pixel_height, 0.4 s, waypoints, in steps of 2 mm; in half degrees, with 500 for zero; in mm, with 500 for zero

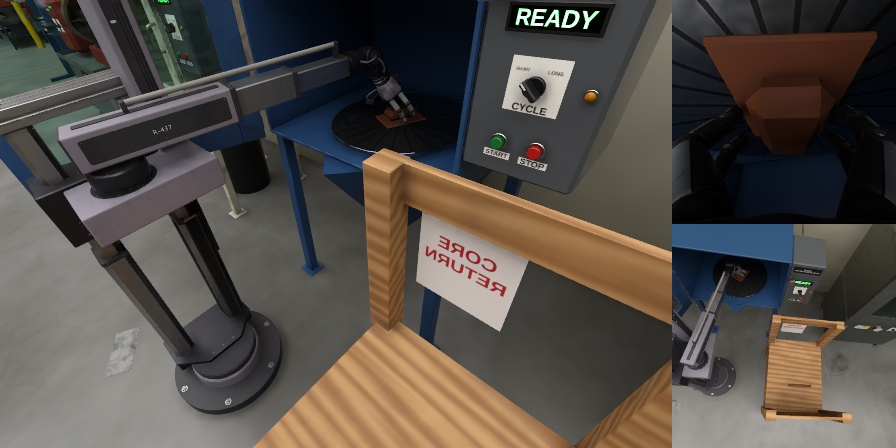R 200 530 1241, 49 86 16, -30 0 95, 102, tips 18 -53 146, 18 64 147, -18 60 147, -18 -53 147. Camera 1448, -6 65 76, 100 10 0

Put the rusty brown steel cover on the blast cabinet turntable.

R401109461501500497499t500498500i500496500m500496500r500497500
